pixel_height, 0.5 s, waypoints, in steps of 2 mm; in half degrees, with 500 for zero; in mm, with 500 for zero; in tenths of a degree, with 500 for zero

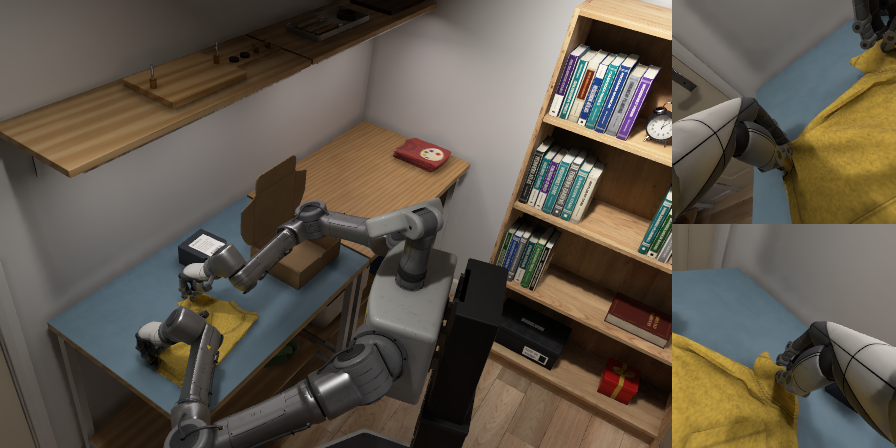R -301 1326 1323, -5 100 2, -88 -6 46, 0, tips 19 50 132, 27 61 136, 6 59 135, -12 54 132. L -361 1346 1118, -5 100 2, 88 6 -47, 0, tips 19 -52 131, 20 -65 137, 6 -58 134, -11 -55 132. Base. Camera 2161, 6 60 80, 99 -10 0

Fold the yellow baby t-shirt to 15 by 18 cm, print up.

R197296425504500508500t503528484i494477489m500489494r500500500 L158352410504500508500t503474485i501526489m500510495r500501500 B500500500
